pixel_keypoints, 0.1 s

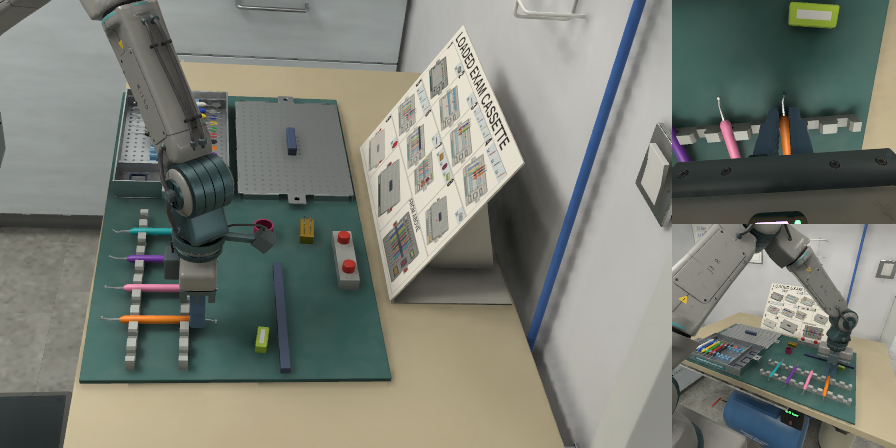R -195 127 1309, -10 79 61, 10 62 -78, 10. Base. Camera 949, 10 -79 -61

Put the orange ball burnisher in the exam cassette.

R363532499362623496361637502 B500500500
